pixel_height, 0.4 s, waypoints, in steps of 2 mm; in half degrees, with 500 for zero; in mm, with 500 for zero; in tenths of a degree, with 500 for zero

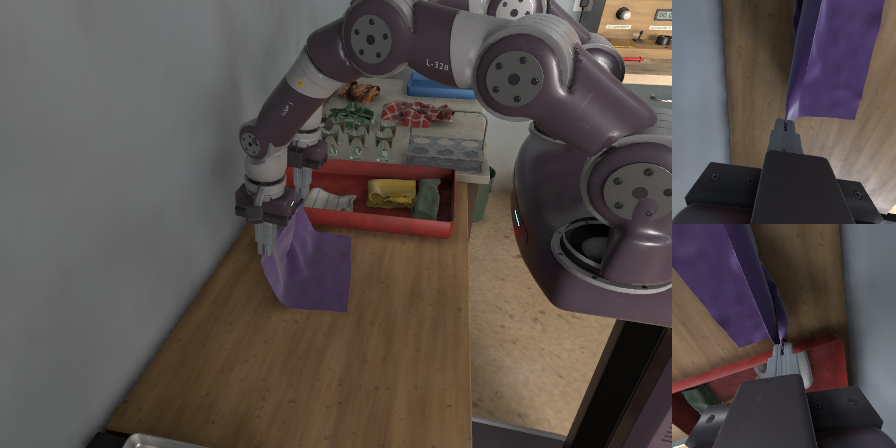R -84 514 926, -8 100 2, -94 -8 34, 3. L -138 511 712, -9 99 6, 96 10 -26, 3. Base. Camera 1419, -1 55 84, 100 2 0

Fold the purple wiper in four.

R301190453497533500498 L265245454499500498497 B500500500
